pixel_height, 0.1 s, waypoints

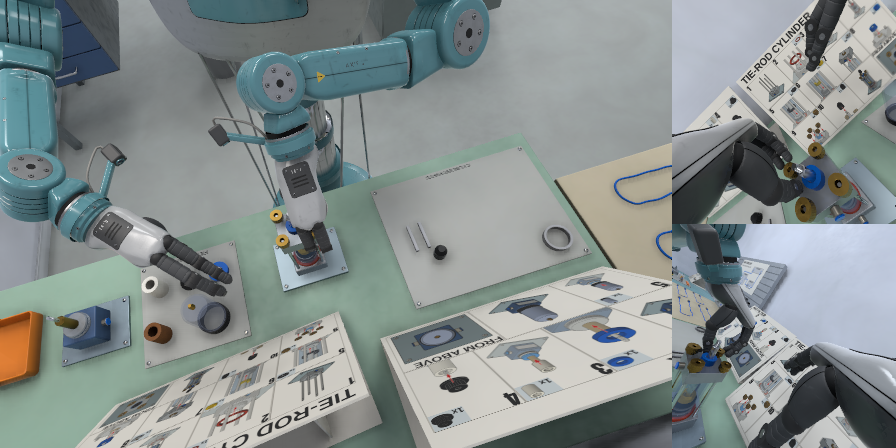R -236 465 169, 46 88 -11, 71 -44 -55, 96, tips 15 -12 123, 21 106 124, 4 106 125. L -90 505 235, 0 100 0, -34 0 94, 27, tips 15 -26 125, 22 -68 125, 4 -68 125. Base. Camera 669, -9 90 43, 99 10 0

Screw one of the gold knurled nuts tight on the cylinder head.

R202265203t500500500i500500500m500500500 L310230163500500500501t500501500i500500500m500500500 B500500500
